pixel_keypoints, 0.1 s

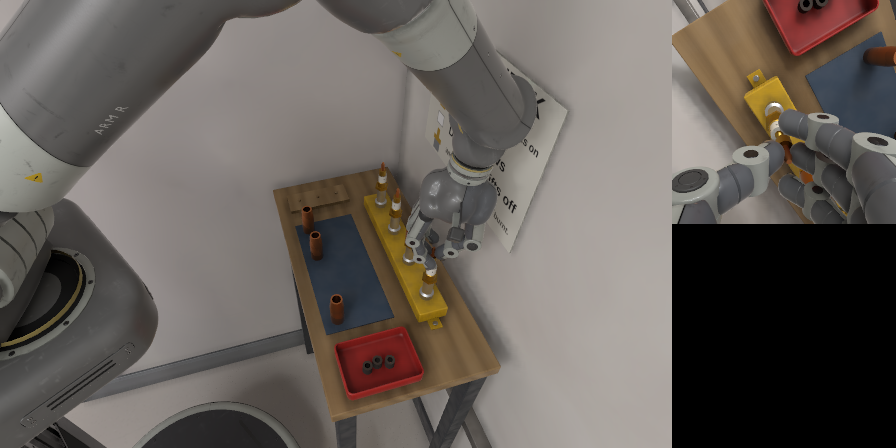R 175 42 748, -8 66 74, -95 -27 14, 3, tips 0 -12 175, 30 4 176, 0 15 179, -30 7 176. Base. Camera 1611, -3 -69 -73

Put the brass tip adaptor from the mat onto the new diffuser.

R618463501604537502594534501t500507497i500499500m500489496r500501501 B500500500
